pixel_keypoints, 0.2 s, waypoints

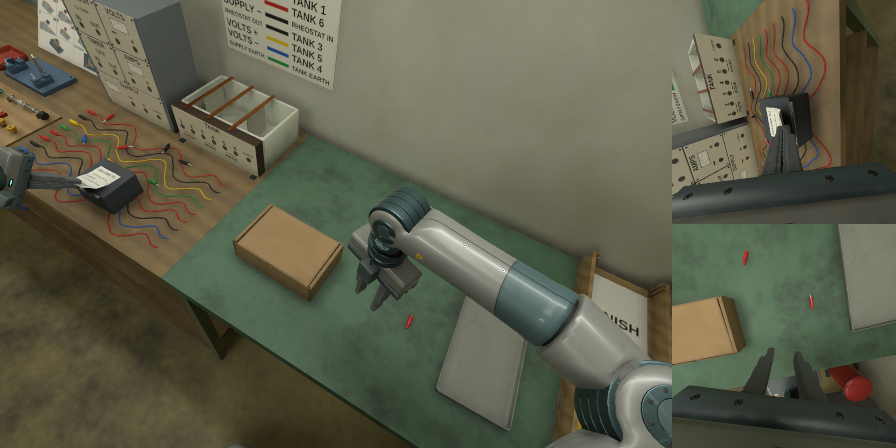R 67 145 703, -10 60 80, 62 66 -42, 36. L -674 -106 889, 26 -6 96, -40 90 16, 0. Base. Camera 1687, 10 -60 -80

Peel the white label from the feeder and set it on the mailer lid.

R543561500 L174413460230424465232418466 B500500500
